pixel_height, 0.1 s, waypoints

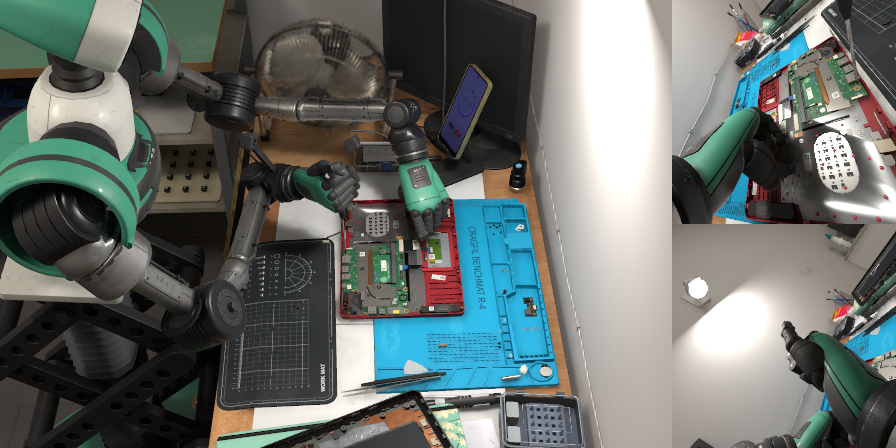R -6 1028 1257, 92 -35 21, 18 -11 -98, 0, tips 54 100 77, 23 46 56, 5 44 53, -12 42 47, -29 40 44. L 75 1236 1296, 1 100 -1, -29 2 96, 1, tips 18 -35 107, 18 -59 108, 6 -43 74, -10 -40 66, -22 -39 60. Base. Camera 1246, -4 68 73, 100 6 0

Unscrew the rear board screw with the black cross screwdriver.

R367160215500495500500t501500500i501501499m500503499r500502499l500502499 L415235003501500501501t500500499i500498501m500500500r500500500l500500500 B500500500
